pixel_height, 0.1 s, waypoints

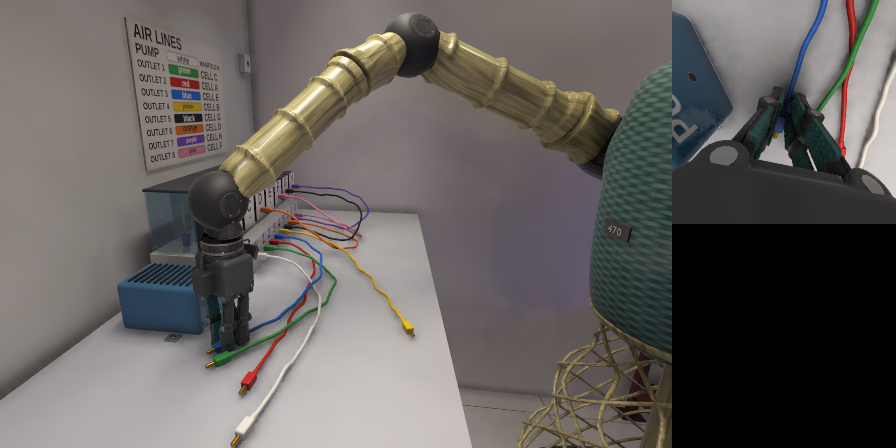R -175 361 549, 0 100 0, 78 0 -62, 13. Base. Camera 379, 0 29 96, 100 -1 0

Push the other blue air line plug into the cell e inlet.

R229335015500500500494 B500500500
